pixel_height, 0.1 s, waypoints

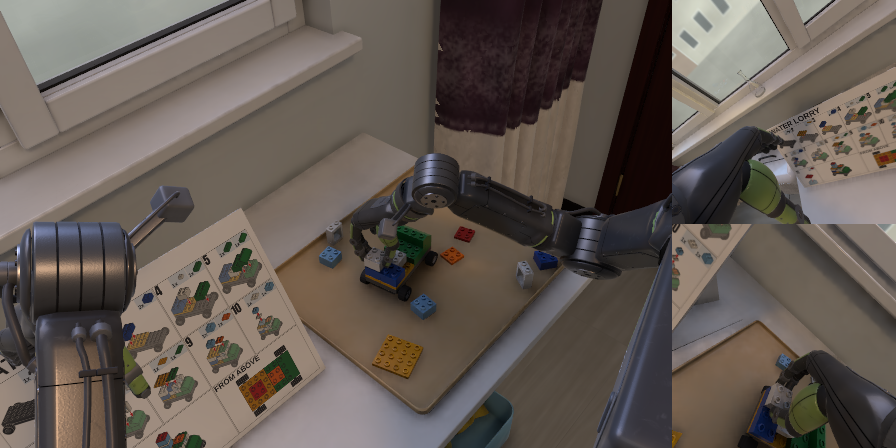R -1 751 730, -1 100 -2, -80 0 59, 25, tips 15 26 125, 23 66 126, 6 67 125, -10 42 56, -22 42 51. L -277 469 338, 0 100 0, 84 0 -54, 96, tips 15 12 123, 21 -106 124, 4 -106 125, -13 -107 122, -28 -104 102. Base. Camera 835, -6 67 74, 100 9 0

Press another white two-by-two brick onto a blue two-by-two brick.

R374256082500508500486t505537484i498479492m500482492r500500500l500500500 L096360366 B500499500
